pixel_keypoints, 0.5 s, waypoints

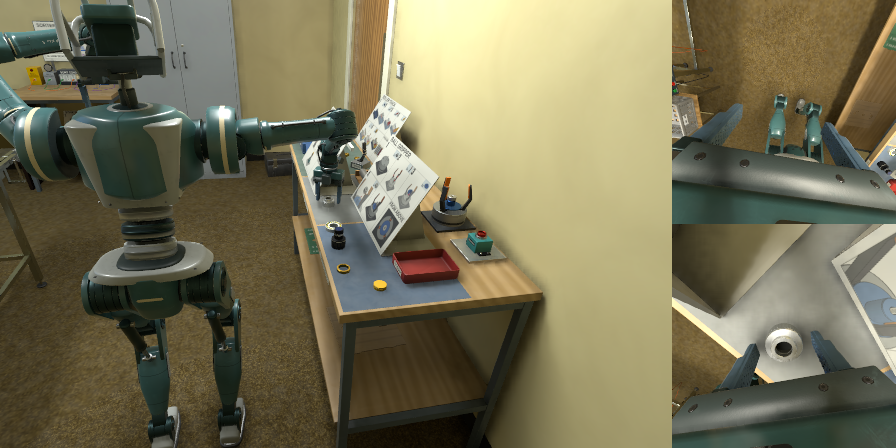R -30 -99 1498, -3 87 50, 96 17 -22, 73. L -737 -383 1247, -3 87 50, 98 -7 18, 110. Base. Camera 684, 3 -87 -50

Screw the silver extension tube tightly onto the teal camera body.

R492421502480460502503465502
